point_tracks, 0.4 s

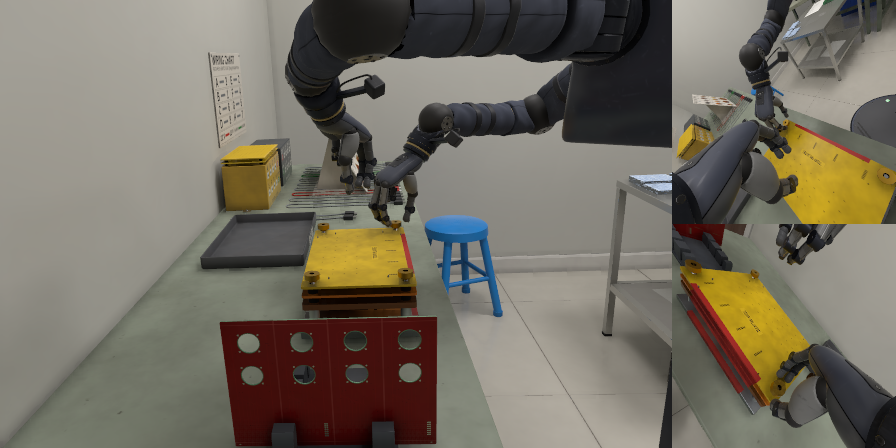R 128 -13 1154, 5 96 29, -93 15 -32, 32, tips 15 23 124, 24 70 125, 6 70 125, -10 40 64, -22 39 59. L 36 -71 956, 6 96 29, -50 28 -82, 32, tips 15 -23 124, 24 -70 125, 6 -70 125, -10 -40 66, -21 -40 59. Base. Camera 448, -5 -96 -29
0: (394.2, 160.9, 1.119)
1: (406.1, 215.1, 1.162)
2: (384.3, 218.6, 1.146)
3: (0.015, 0.023, 0.124)
4: (0.024, 0.070, 0.125)
5: (0.006, 0.070, 0.125)
6: (-0.010, 0.040, 0.064)
7: (-0.022, 0.039, 0.059)
10: (352.2, 113.2, 0.921)
11: (348.2, 185.6, 0.934)
12: (362.2, 179.3, 0.977)
13: (0.015, -0.023, 0.124)
14: (0.024, -0.070, 0.125)
15: (0.006, -0.070, 0.125)
16: (-0.010, -0.040, 0.066)
17: (-0.021, -0.040, 0.059)
base: (0.000, 0.000, 0.000)

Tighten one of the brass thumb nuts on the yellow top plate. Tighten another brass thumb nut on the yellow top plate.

0: (400.8, 145.0, 1.133)
1: (412.4, 199.1, 1.176)
2: (390.9, 202.3, 1.159)
6: (-0.010, 0.040, 0.066)
10: (352.3, 113.1, 0.921)
11: (348.3, 185.6, 0.934)
12: (362.3, 179.2, 0.977)
15: (0.006, -0.071, 0.126)
